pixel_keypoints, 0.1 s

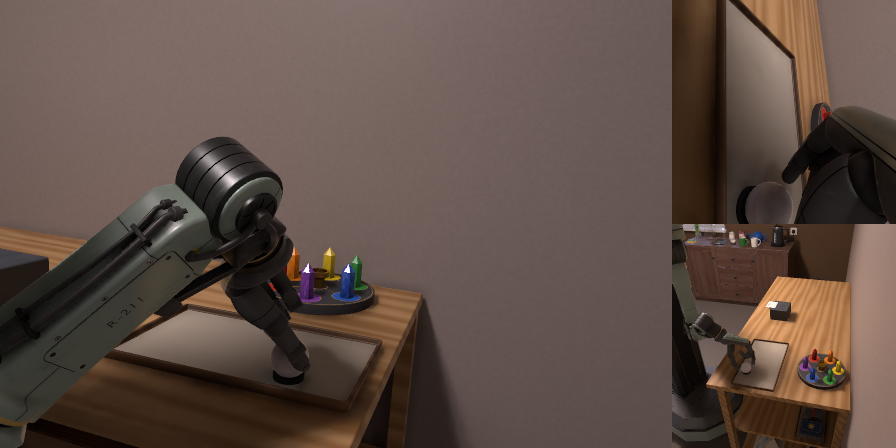R -62 149 598, 42 83 37, -44 -17 88, 37, tips 19 17 149, 19 95 150, 8 52 89, -13 48 80. Base. Camera 1098, 7 -98 -16

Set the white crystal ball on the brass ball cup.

R402578505457703511444679499t500508500i500493500m500500500r500500500 B500500500
